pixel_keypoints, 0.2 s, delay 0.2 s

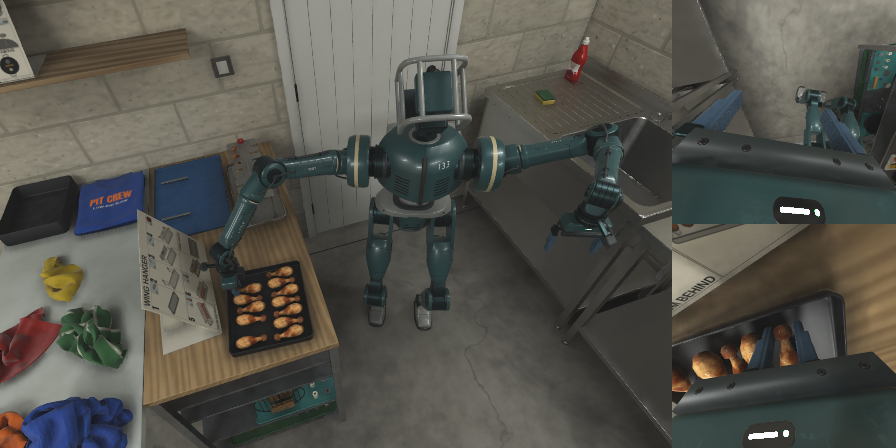R -350 235 1388, 6 68 73, -12 -72 68, 27. L 667 69 1111, 6 68 73, -99 -4 12, 110. Base. Camera 1998, -6 -68 -73

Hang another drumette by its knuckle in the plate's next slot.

R393567500401603503402591497 B500500500
